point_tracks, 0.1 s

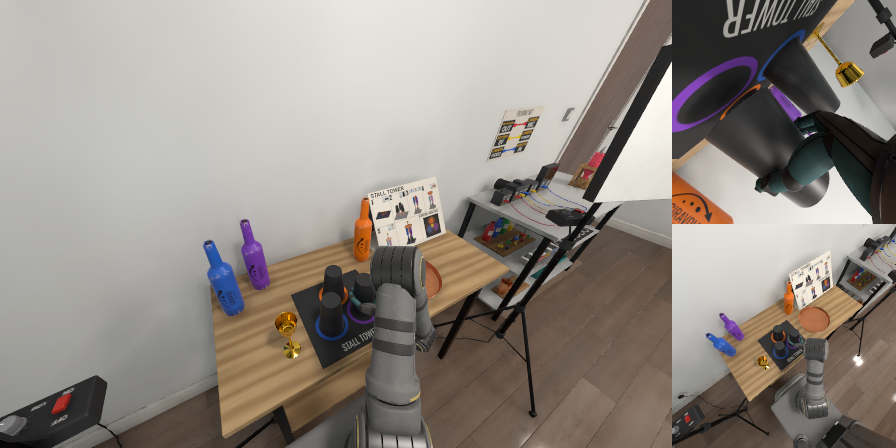R 91 221 748, -18 -54 82, -98 11 -15, 61, tips 14 2 104, 18 76 105, 3 75 105. Base. Camera 707, 0 -83 -56
0: (374.1, 321.4, 0.649)
1: (373.9, 287.4, 0.754)
2: (350.5, 291.1, 0.742)
3: (0.014, 0.002, 0.104)
4: (0.018, 0.076, 0.105)
5: (0.003, 0.075, 0.105)
base: (0.000, 0.000, 0.000)

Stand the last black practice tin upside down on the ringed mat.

0: (373.7, 321.7, 0.650)
1: (371.5, 288.1, 0.754)
2: (352.5, 291.0, 0.744)
3: (0.014, 0.045, 0.096)
4: (0.017, 0.046, 0.101)
5: (0.003, 0.059, 0.102)
